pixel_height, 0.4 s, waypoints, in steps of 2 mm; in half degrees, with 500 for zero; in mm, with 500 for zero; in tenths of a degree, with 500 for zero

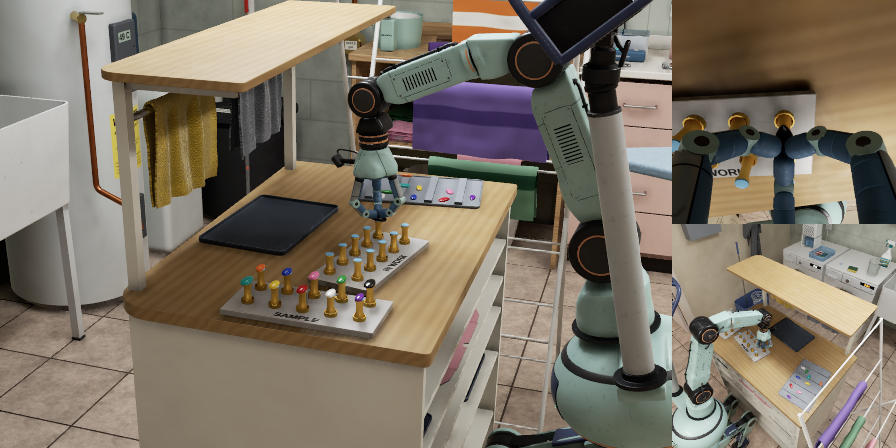R 91 690 1837, 8 100 -5, 88 -5 47, 4, tips 0 -11 131, 9 5 131, -8 5 131. Base. Camera 1600, 0 36 93, 100 0 0

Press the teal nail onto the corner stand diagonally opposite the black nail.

R381203463500495498522t500490501i509506501m490506502
